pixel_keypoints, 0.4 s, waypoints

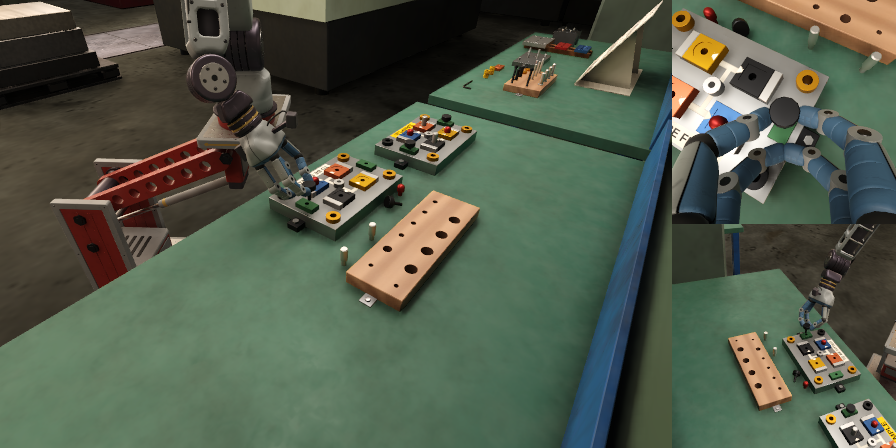R -73 -71 790, 56 70 45, -13 61 -78, 19, tips 18 -17 145, 18 19 146, -18 5 141, -18 -4 141. Base. Camera 503, 2 -79 -61

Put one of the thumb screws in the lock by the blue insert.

R422379507462444499459454514t500536477i500448460m500464471r500535472 B500500500
